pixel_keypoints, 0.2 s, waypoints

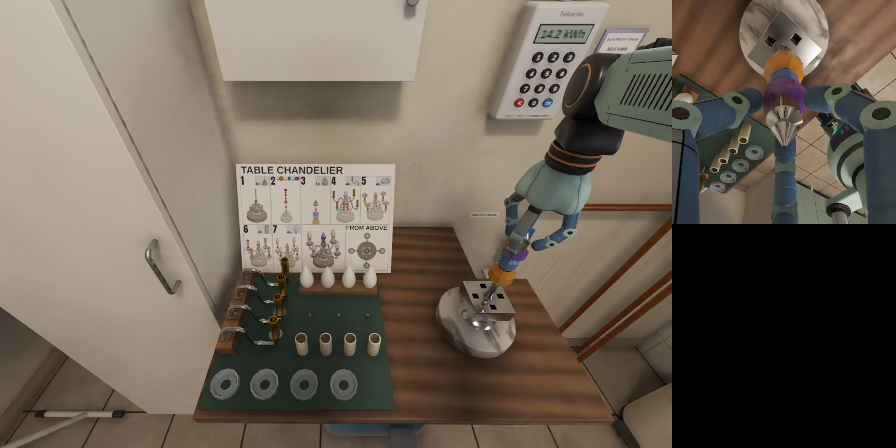R 330 28 503, 0 76 65, 17 65 -75, 36, tips 0 -26 146, 23 12 147, -22 14 146. Base. Head 0 41. Camera 636, 0 -75 -66

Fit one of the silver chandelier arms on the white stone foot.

R735384404683472417708499421t500502500i498500500m501498500 B500500500 E499500
